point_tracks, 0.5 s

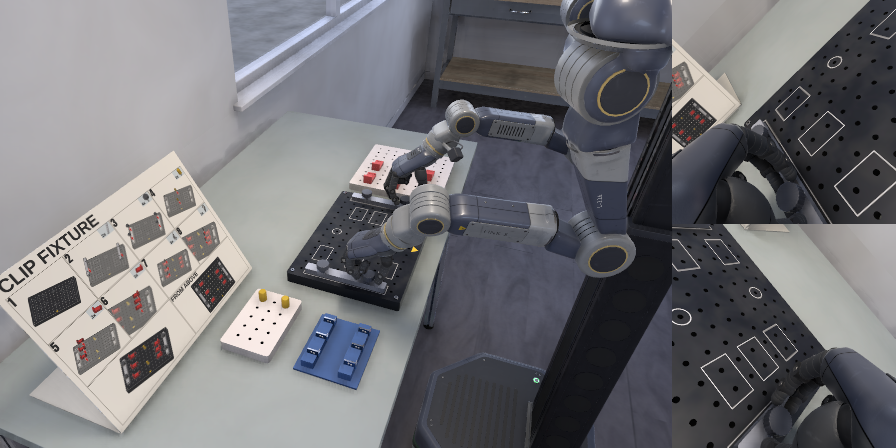R 173 -63 1229, 1 81 59, -100 0 2, 29, tips 15 25 124, 24 69 125, 6 69 125, -10 40 66, -21 39 60. L 66 103 1001, 0 81 59, 87 29 -41, 29, tips 15 -25 125, 24 -69 126, 6 -69 125, -10 -40 66, -22 -40 59. Base. Camera 709, 1 -81 -59
0: (408.4, 154.7, 1.158)
1: (414.4, 197.6, 1.228)
2: (394.6, 197.5, 1.229)
3: (0.015, 0.025, 0.124)
4: (0.024, 0.069, 0.125)
5: (0.006, 0.069, 0.125)
6: (-0.010, 0.040, 0.066)
7: (-0.021, 0.039, 0.060)
10: (369.8, 226.4, 0.930)
11: (378.3, 278.1, 0.991)
12: (356.7, 269.9, 1.011)
13: (0.015, -0.025, 0.125)
14: (0.024, -0.069, 0.126)
15: (0.006, -0.069, 0.125)
16: (-0.010, -0.040, 0.066)
17: (-0.022, -0.040, 0.059)
base: (0.000, 0.000, 0.000)

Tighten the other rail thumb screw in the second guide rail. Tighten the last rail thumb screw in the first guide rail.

0: (408.4, 154.8, 1.158)
1: (409.7, 193.7, 1.243)
2: (398.1, 201.7, 1.214)
3: (0.016, 0.024, 0.124)
5: (0.006, 0.068, 0.125)
10: (370.3, 226.5, 0.931)
11: (379.0, 271.5, 1.008)
12: (356.5, 276.5, 0.995)
15: (0.007, -0.068, 0.125)
17: (-0.021, -0.040, 0.059)
